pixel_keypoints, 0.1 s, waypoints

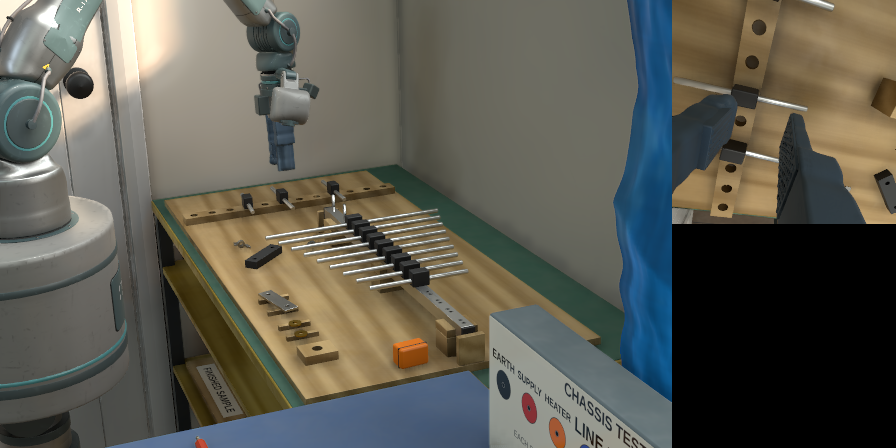R -97 -115 2132, 8 97 24, 30 21 -93, 37. Base. Camera 707, -5 -94 -33

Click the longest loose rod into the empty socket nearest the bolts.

R443327507445415507452422507 B501500500
